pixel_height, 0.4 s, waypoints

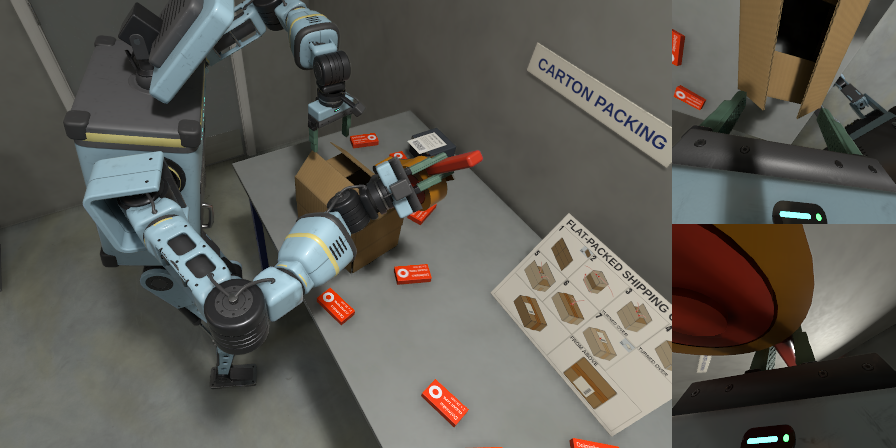R 224 582 655, 88 -42 23, -47 -69 55, 22. L 3 763 955, 0 100 0, -78 0 -63, 96. Base. Camera 1066, 2 76 65, 100 -2 0

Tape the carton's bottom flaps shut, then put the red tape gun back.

R417156448433500455478 L329138303 B500500500
